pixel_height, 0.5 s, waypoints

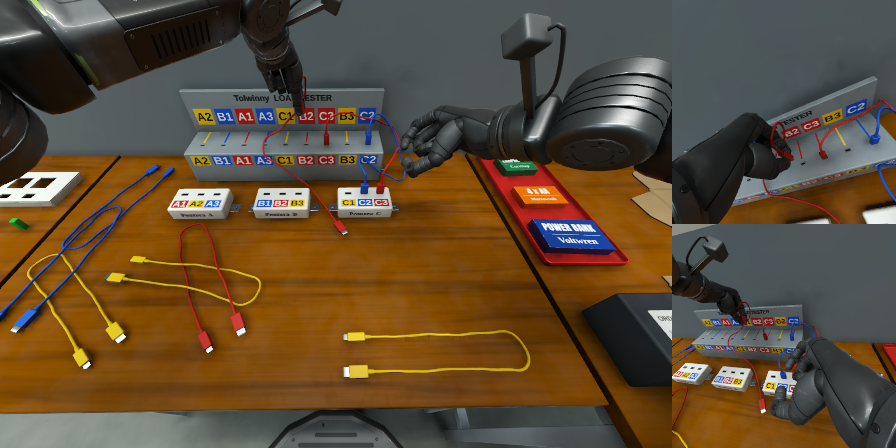R 101 234 332, -70 71 8, 10 -2 99, 15, tips 17 26 107, 17 68 108, 7 44 74, -10 40 66, -21 39 60. L -74 239 523, 17 98 5, 18 2 -98, 0, tips 9 -40 124, 17 -56 126, 6 -45 63, -10 -43 56, -22 -42 51. Base. Head 0 36. Camera 422, 0 77 64, 100 0 0

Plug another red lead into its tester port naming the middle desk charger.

R366164179504523499500t500500500i500500500m500500499r500500500l500500500 L302122184464445488500t508482494i501518493m500500500r500500500l500500500 B500500500 E499500
